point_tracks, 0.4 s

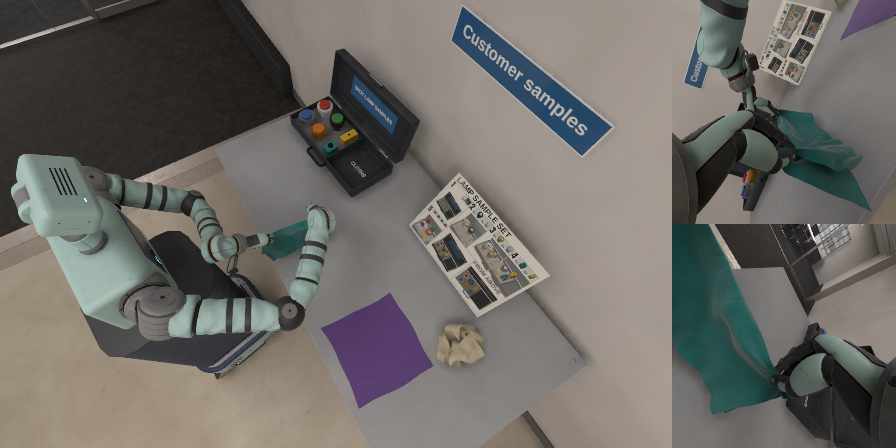R -63 -22 1195, 23 31 92, -50 -78 39, 0, tips 14 37 102, 18 48 105, 4 47 105. L -236 62 1140, 15 8 99, -92 39 11, 0, tips 13 -37 102, 18 -47 105, 4 -46 104. Base. Camera 1207, -2 -44 -90
0: (307.7, 205.1, 1.084)
1: (319.1, 219.1, 1.191)
2: (316.5, 214.9, 1.199)
3: (0.014, 0.037, 0.102)
4: (0.018, 0.048, 0.105)
5: (0.004, 0.047, 0.105)
10: (253.7, 240.0, 1.022)
11: (264.6, 242.0, 1.141)
12: (269.7, 239.8, 1.139)
13: (0.013, -0.037, 0.102)
14: (0.018, -0.047, 0.105)
15: (0.004, -0.046, 0.104)
base: (0.000, 0.000, 0.000)

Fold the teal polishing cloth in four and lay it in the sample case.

0: (307.6, 205.9, 1.102)
1: (318.8, 219.7, 1.209)
2: (316.2, 215.5, 1.217)
3: (0.015, 0.045, 0.099)
4: (0.017, 0.039, 0.101)
5: (0.004, 0.043, 0.103)
10: (253.8, 238.6, 1.038)
11: (264.8, 241.8, 1.157)
12: (269.9, 239.6, 1.155)
13: (0.015, -0.047, 0.098)
14: (0.017, -0.038, 0.101)
15: (0.004, -0.044, 0.103)
